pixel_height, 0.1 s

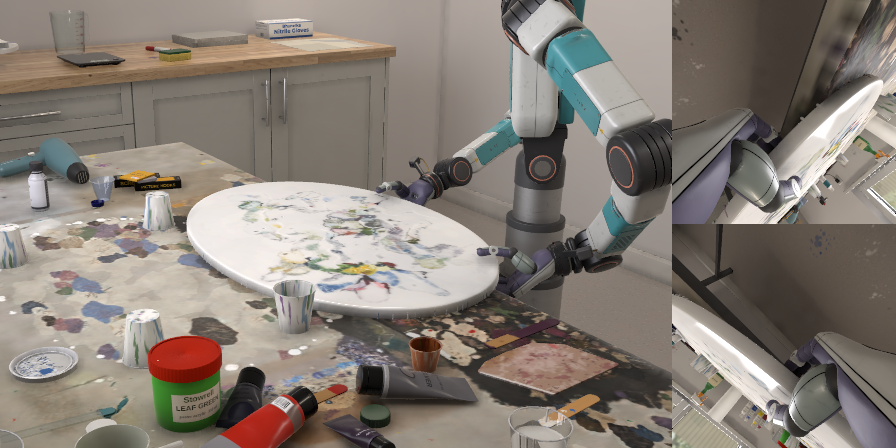R 98 579 1819, -72 -34 -60, -33 93 -14, 29, tips 15 26 122, 21 71 123, 5 70 123, -13 69 119, -28 72 108. L 267 580 1439, -93 -35 11, 36 -92 16, 29, tips 15 -27 122, 21 -71 123, 4 -69 123, -12 -69 119, -28 -71 108. Camera 593, 0 33 94, 100 -1 0

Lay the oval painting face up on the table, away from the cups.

R377198014500500500505t500495500i500501499m500504499r500505501l500504499 L479263014500500500506t500505500i500498500m500495500r500495500l500494500
